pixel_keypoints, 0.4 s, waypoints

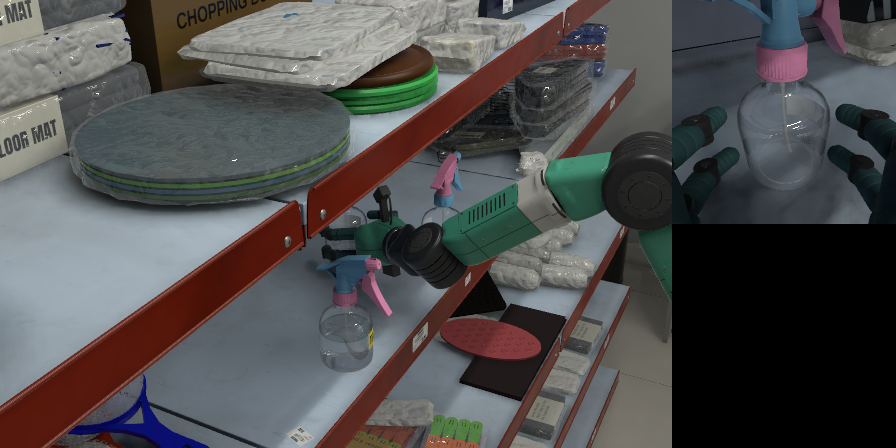R 25 14 1369, -46 -12 88, 87 -24 43, 82, tips 18 -51 147, 18 47 147, -18 44 146, -18 -46 146. Camera 666, -3 -90 -44

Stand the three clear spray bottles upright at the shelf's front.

R546524509487518510532499506t500507500i500492500m500492500r500508500
